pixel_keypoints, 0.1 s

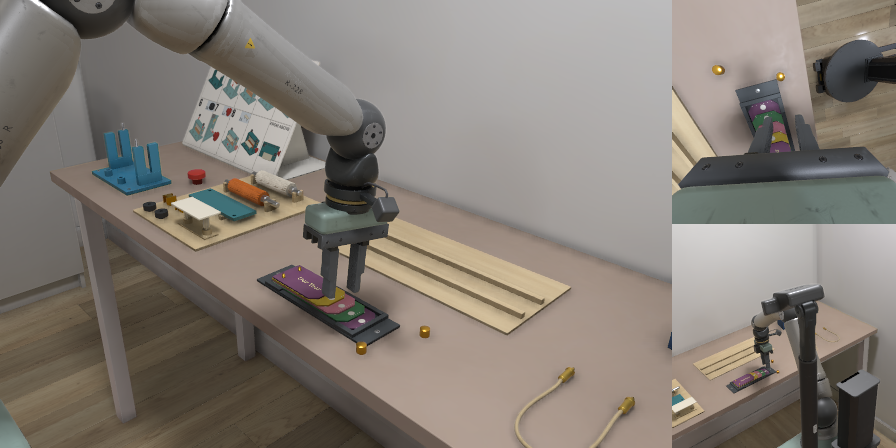R 8 87 862, -8 93 35, -83 14 -55, 32. Base. Camera 1315, 0 -91 -42

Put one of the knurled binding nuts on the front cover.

R518487473531605469495609488 B500500500
